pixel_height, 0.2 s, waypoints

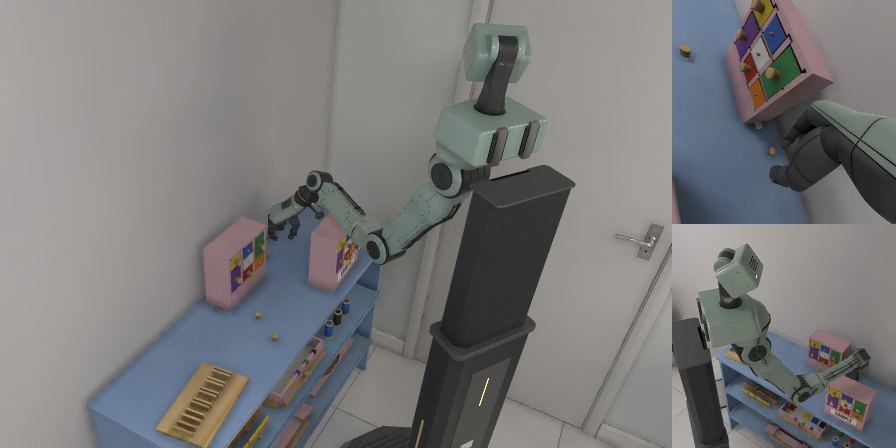R -89 1256 1711, 2 98 21, -98 5 -17, 19, tips 20 29 149, 20 83 150, 8 53 89, -14 48 79. Base. Camera 1375, 4 57 82, 100 -8 0

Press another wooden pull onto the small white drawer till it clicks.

R275237101490515503501t500500500i500500500m500500500r500500500 B500500500
